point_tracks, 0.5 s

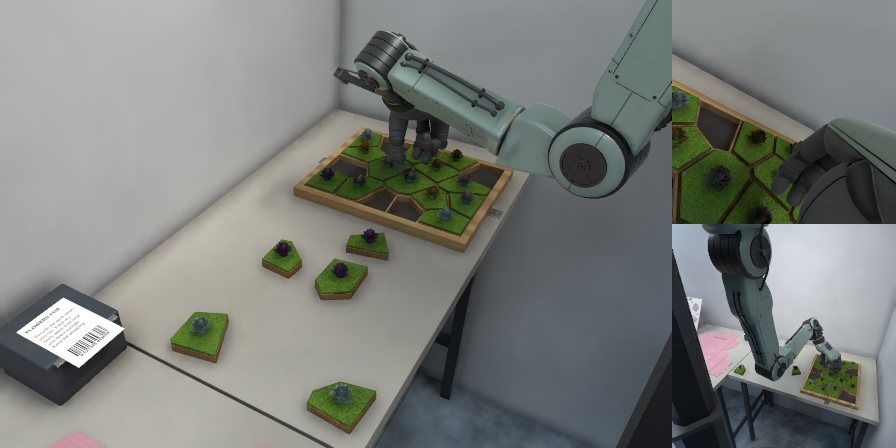R 141 -122 1161, -2 80 59, 71 -41 58, 40, tips 20 27 148, 31 86 150, 8 85 150, -13 48 80. Base. Camera 671, 2 -80 -59
0: (416.6, 98.4, 1.090)
1: (400.2, 163.3, 1.144)
2: (420.5, 152.1, 1.179)
3: (0.020, 0.027, 0.148)
4: (0.031, 0.086, 0.150)
5: (0.008, 0.085, 0.150)
6: (-0.013, 0.048, 0.080)
base: (0.000, 0.000, 0.000)

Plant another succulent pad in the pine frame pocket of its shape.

0: (392.2, 121.4, 1.008)
1: (379.2, 191.5, 1.059)
2: (395.1, 175.6, 1.100)
3: (0.019, 0.027, 0.148)
5: (0.008, 0.086, 0.150)
